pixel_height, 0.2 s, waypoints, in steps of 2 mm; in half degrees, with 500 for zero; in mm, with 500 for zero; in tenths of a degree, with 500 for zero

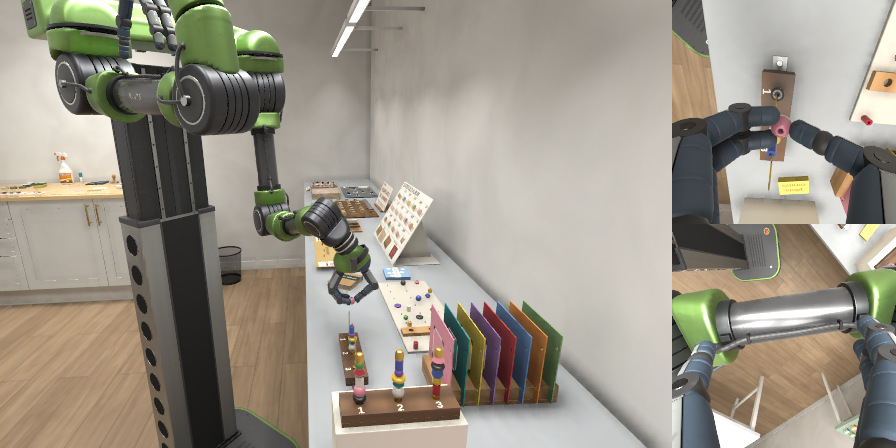R -338 -123 736, 0 100 0, 79 0 -61, 126, tips 0 -75 146, 12 74 147, -12 74 147. L 35 454 875, 1 100 0, 100 -1 9, 8, tips 0 13 130, 12 -12 131, -12 -13 131. Base. Camera 1437, 0 27 96, 100 1 0

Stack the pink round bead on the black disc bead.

R142045780 L348304490500502501497t500498500i500501500m500502499 B500501500
